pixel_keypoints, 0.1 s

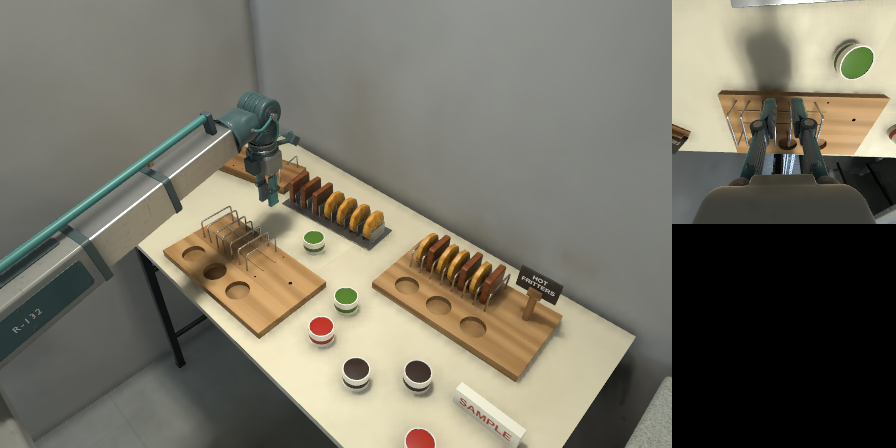R -163 -65 1204, 0 76 65, 77 41 -49, 19. Base. Camera 1636, 0 -76 -65

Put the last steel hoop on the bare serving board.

R434372549432430545444438547 B500500500
